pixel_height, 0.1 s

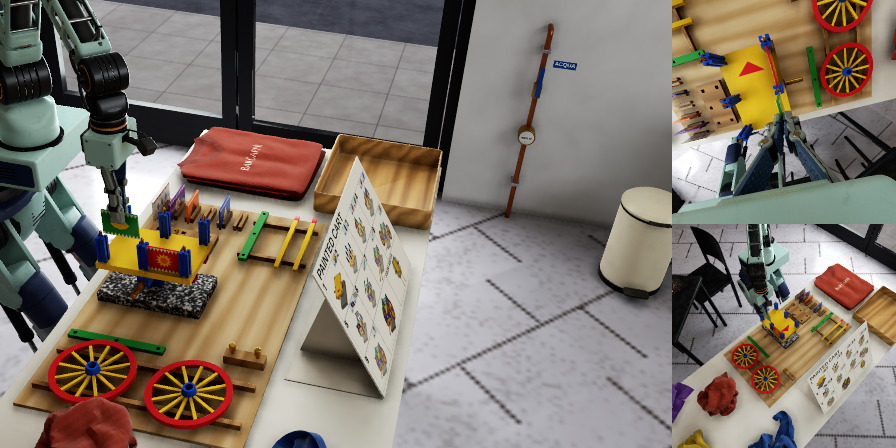R -355 830 1196, 0 100 0, -19 0 -98, 3. Base. Camera 1070, 4 57 82, 100 -7 0

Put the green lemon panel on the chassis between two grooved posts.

R118213237500501500497 B500500500
